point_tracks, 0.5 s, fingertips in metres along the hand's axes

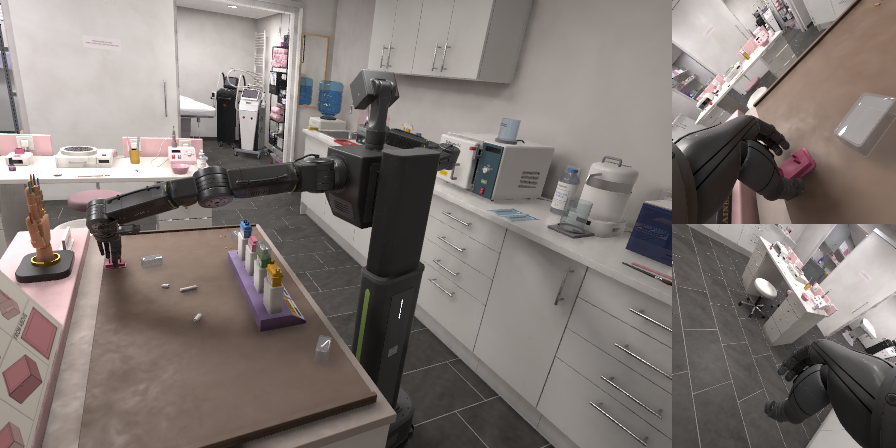R 97 -253 1824, -10 93 35, -85 -26 45, 35, tips 13 15 104, 18 63 105, 3 63 105, -10 64 103, -23 66 91. L -655 106 1172, -10 93 35, 40 36 -84, 41, tips 13 -13 104, 18 -66 105, 4 -66 105, -10 -66 102, -23 -67 91. Base. Camera 1452, 10 -93 -35
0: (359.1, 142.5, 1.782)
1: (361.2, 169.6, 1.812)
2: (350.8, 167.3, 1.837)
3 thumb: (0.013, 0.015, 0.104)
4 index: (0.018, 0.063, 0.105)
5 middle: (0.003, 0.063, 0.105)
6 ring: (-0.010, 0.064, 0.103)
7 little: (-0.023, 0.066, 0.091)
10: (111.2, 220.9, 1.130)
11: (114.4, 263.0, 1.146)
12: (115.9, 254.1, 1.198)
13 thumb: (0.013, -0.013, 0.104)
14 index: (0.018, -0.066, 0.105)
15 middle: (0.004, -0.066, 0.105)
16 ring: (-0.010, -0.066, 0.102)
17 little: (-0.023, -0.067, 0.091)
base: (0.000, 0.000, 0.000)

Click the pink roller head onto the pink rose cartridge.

0: (359.2, 142.5, 1.782)
1: (361.3, 169.6, 1.811)
2: (350.9, 167.3, 1.836)
7 little: (-0.023, 0.066, 0.092)
10: (111.8, 223.7, 1.132)
11: (115.2, 263.7, 1.160)
12: (116.0, 258.4, 1.189)
13 thumb: (0.013, -0.024, 0.105)
14 index: (0.018, -0.053, 0.106)
15 middle: (0.004, -0.053, 0.105)
16 ring: (-0.010, -0.053, 0.103)
17 little: (-0.024, -0.055, 0.091)
